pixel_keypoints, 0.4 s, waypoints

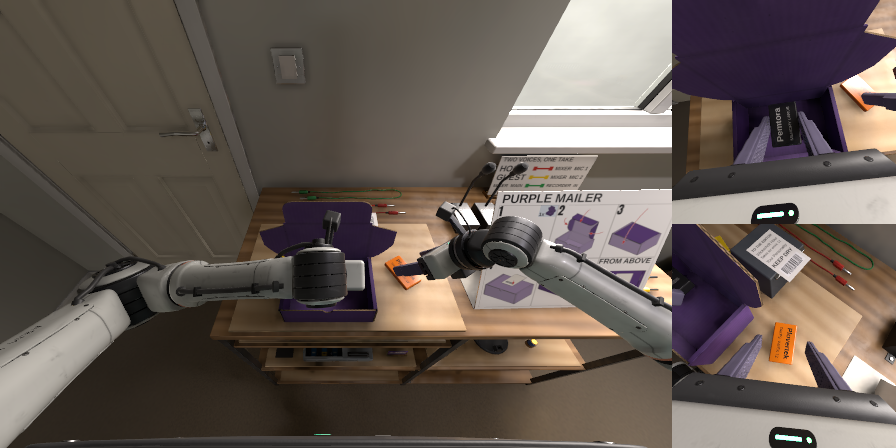R 195 100 573, -25 28 93, 86 -37 35, 81. L -18 118 519, 0 22 98, 100 0 0, 51. Base. Head 0 47. Camera 572, 0 -68 -73

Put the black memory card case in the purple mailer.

R599553557557574550582551543 L490589575505586559479584559 B499500500 E496499
